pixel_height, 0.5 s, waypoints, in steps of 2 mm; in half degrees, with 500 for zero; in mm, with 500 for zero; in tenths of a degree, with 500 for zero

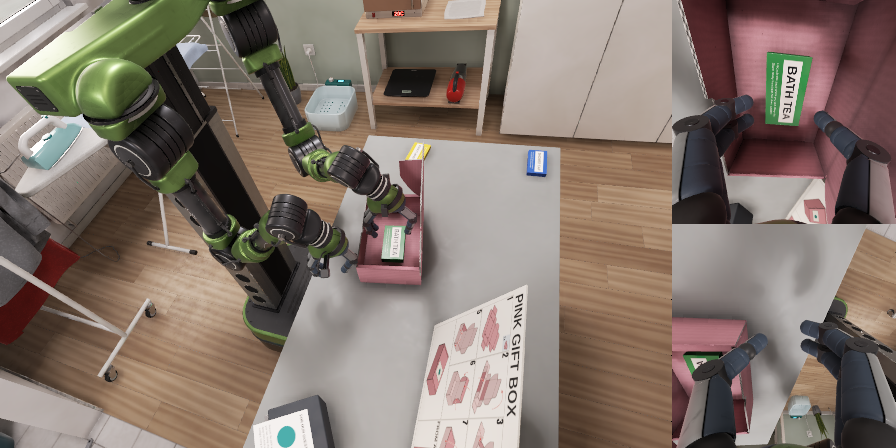R -165 802 493, -10 99 4, -99 -10 -2, 36, tips 0 -27 146, 12 26 146, -12 26 146. L -15 812 598, 1 100 -4, 99 -2 -16, 67, tips 0 43 145, 12 -41 146, -12 -41 147. Base. Camera 1769, -15 78 61, 98 19 0

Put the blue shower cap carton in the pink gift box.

R332268484500500500499t500501500i500500500m500500500 L382205525480500505505t500502500i500497500m500497500 B500500500
